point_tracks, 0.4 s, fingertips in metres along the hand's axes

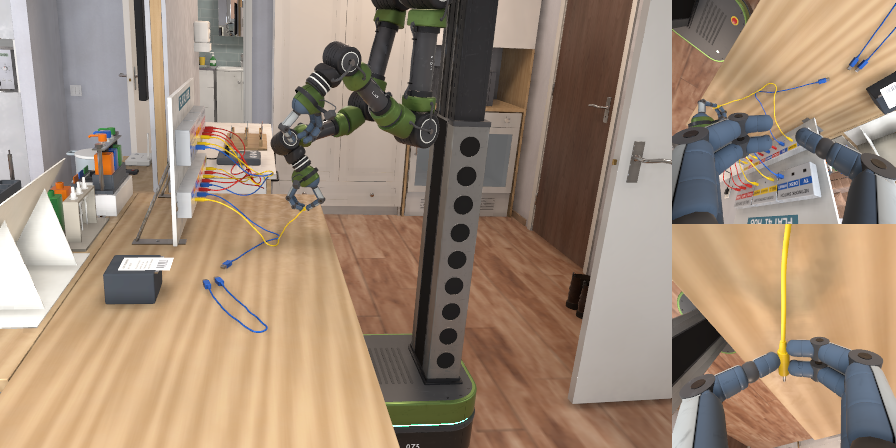R -102 -45 2003, -4 91 41, -96 -15 22, 6, tips 0 -12 128, 12 11 130, -12 11 130. L -100 -208 1558, -29 81 51, -69 20 -70, 22, tips 0 20 130, 12 -19 131, -12 -19 131. Base. Camera 1429, 5 -95 -31
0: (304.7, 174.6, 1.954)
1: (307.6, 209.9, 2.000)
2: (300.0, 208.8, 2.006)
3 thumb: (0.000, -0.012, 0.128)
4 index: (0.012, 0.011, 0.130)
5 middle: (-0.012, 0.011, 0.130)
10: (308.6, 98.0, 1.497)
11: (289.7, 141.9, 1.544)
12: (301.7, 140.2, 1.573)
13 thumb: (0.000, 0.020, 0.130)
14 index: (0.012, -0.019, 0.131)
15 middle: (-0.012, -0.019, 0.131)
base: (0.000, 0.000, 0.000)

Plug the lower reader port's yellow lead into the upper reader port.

0: (305.3, 172.2, 1.952)
1: (306.6, 207.6, 1.998)
2: (300.8, 206.6, 2.002)
3 thumb: (0.000, -0.008, 0.126)
4 index: (0.012, 0.007, 0.128)
5 middle: (-0.012, 0.007, 0.128)
14 index: (0.012, -0.019, 0.130)
